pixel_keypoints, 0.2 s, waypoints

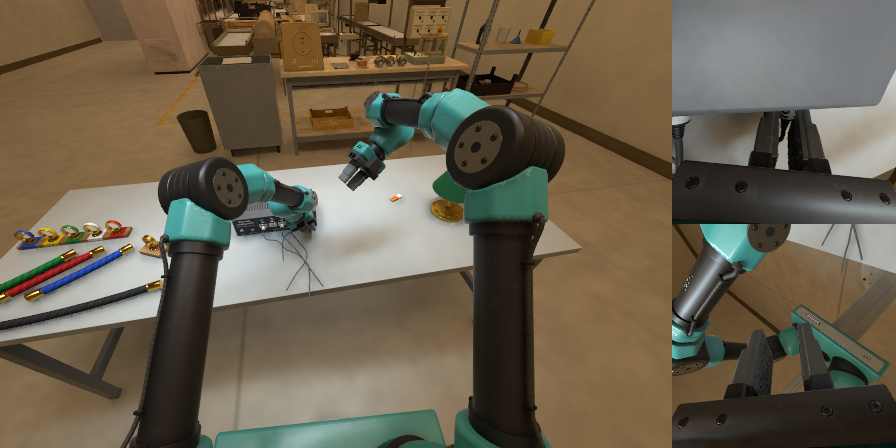R 35 -121 706, -67 73 12, 63 48 61, 27. L -101 11 972, 36 41 84, 89 -42 -17, 12. Camera 1506, 0 -72 -69

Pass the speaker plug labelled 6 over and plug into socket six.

R540387499506428501516442500 L458480505475499506471502504
